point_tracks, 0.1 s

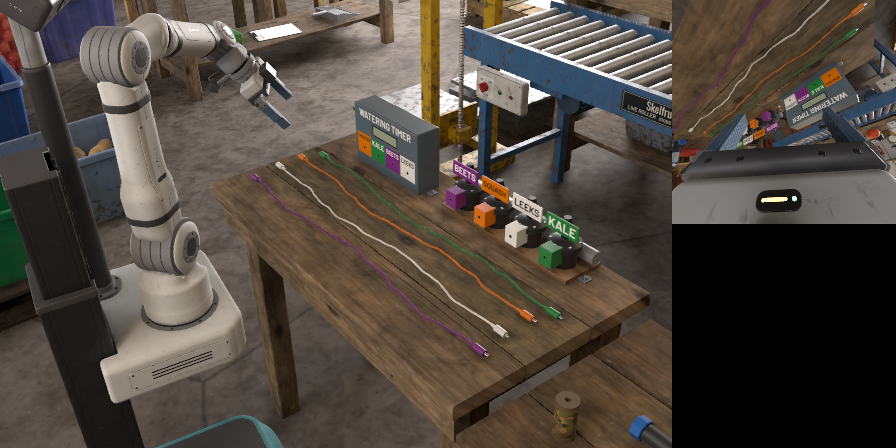R -118 -267 1770, 64 57 52, 0 -67 74, 110. Base. Camera 1834, -7 -84 -54
0: (247.7, 72.5, 1.707)
1: (282.6, 123.5, 1.722)
2: (285.2, 92.0, 1.818)
base: (0.000, 0.000, 0.000)

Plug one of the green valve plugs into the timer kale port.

0: (249.0, 81.4, 1.719)
1: (283.7, 132.0, 1.733)
2: (286.2, 100.2, 1.829)
